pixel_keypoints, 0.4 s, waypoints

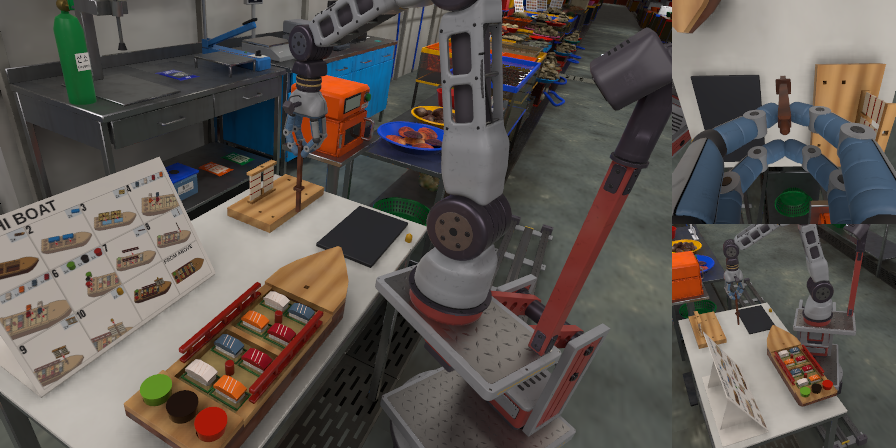R -79 -189 1105, -10 85 52, -87 -32 37, 4, tips 18 -9 146, 18 11 147, -18 5 145, -18 -5 145. Base. Camera 1507, 10 -85 -52

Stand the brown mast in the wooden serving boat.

R478348355477429364471426362t500516492i500475488m500479489r500521489
